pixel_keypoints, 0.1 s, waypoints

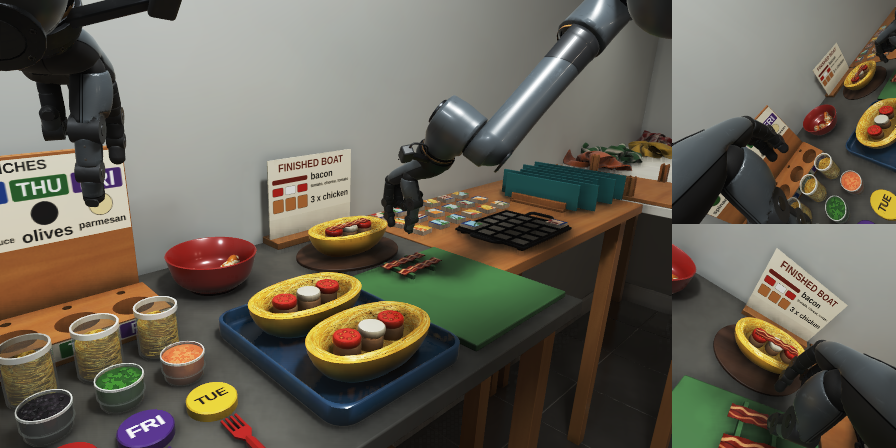R 123 -4 936, -2 94 33, -45 -30 84, 14, tips 16 25 123, 25 68 126, 6 44 75, -13 40 66. L -215 -51 453, -6 88 46, 28 46 -84, 75, tips 17 -1 124, 28 -93 125, 6 -92 125, -13 -40 66. Base. Camera 392, 1 -95 -31

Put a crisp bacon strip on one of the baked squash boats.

R572421527573515528564509522t500501500i500501500m500500500r500500500 L238203498256444503267390495t500500500i500500500m500500500r500500500 B500500500
